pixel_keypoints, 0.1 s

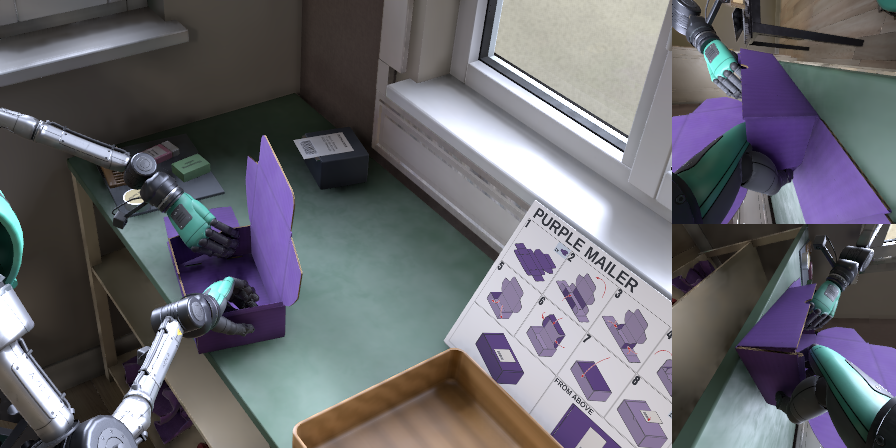R -156 174 1531, 64 44 63, -31 -60 74, 13, tips 13 36 121, 21 65 124, 4 64 124, -12 67 121, -28 68 109. L -216 52 1717, 65 40 65, -36 -59 72, 0, tips 12 -35 124, 21 -48 125, 4 -50 125, -13 -52 122, -28 -53 109. Base. Camera 1141, 5 -78 -62

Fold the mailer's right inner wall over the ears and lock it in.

R362614504414660507411648500t507516494i499491498m500498499l500500500 L342506503388537503390547503t503492498i500502499m500501500r500501500l500500500 B500500500
